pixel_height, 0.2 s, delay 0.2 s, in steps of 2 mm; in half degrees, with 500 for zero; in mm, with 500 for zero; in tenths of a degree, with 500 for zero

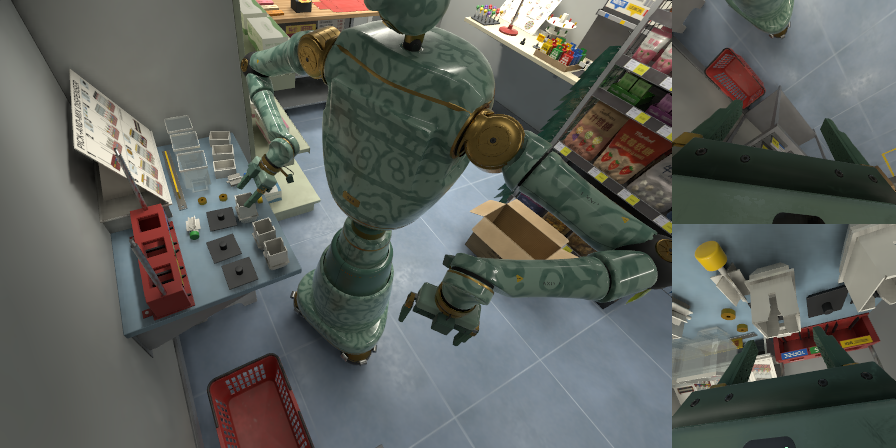R -216 798 758, -60 75 -28, 42 0 -91, 78. L 270 655 274, -1 100 0, 92 1 -39, 110. Base. Camera 1680, 8 77 63, 99 -10 0

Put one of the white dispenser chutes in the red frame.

R245202421501501501500 L429326512
